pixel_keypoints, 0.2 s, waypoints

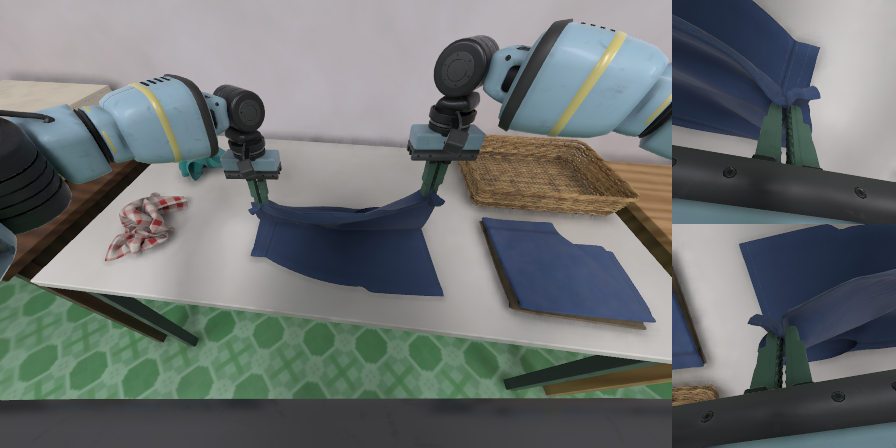R 189 -71 479, 1 74 67, -100 -1 2, 5. L -179 -56 571, -1 74 67, -100 -1 0, 6. Base. Head 0 50. Camera 542, 0 -65 -76

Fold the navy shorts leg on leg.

R609357507599446505583446506 L414394506422464505430464505 B528500500
